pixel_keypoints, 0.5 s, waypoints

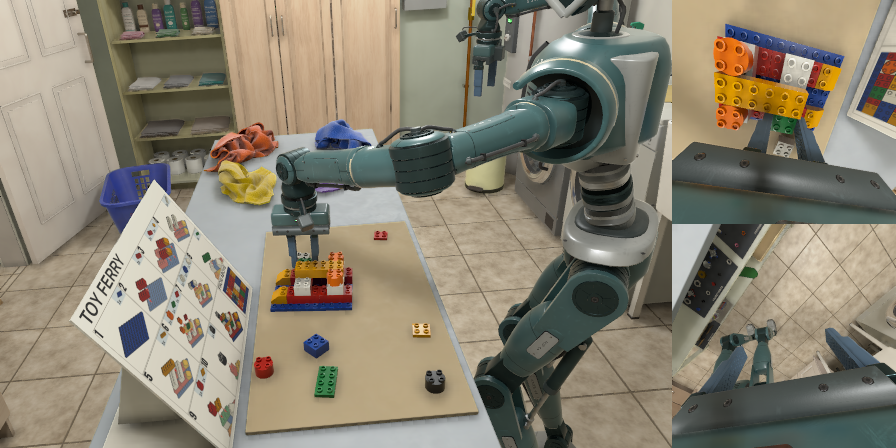R 425 -392 1532, 5 88 47, 52 -43 74, 110. L -64 75 1101, 5 88 48, -100 2 6, 31. Base. Camera 644, -5 -88 -47

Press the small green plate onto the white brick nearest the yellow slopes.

R650228500 L464476499452554500483553499 B500500500
